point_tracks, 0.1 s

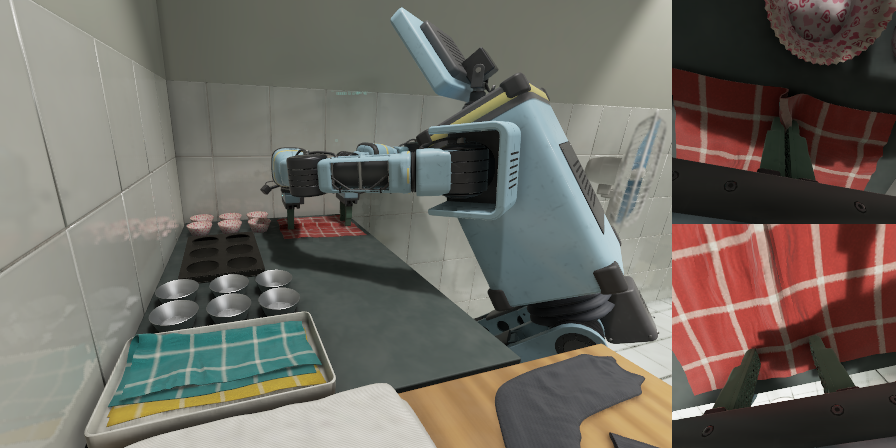R 34 -14 1150, -3 95 31, -27 -31 91, 52. L -157 5 1100, -3 95 31, -27 -30 91, 2. Base. Camera 357, 3 -95 -30
0: (345.6, 186.3, 1.113)
1: (347.4, 222.1, 1.117)
2: (341.3, 216.1, 1.183)
10: (289.3, 190.3, 1.064)
11: (289.3, 223.4, 1.111)
12: (290.2, 225.4, 1.090)
base: (0.000, 0.000, 0.000)

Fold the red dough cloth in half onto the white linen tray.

0: (345.4, 186.1, 1.116)
1: (347.2, 221.9, 1.119)
2: (341.0, 215.8, 1.187)
10: (289.2, 190.9, 1.064)
11: (289.3, 224.1, 1.110)
12: (290.2, 225.9, 1.092)
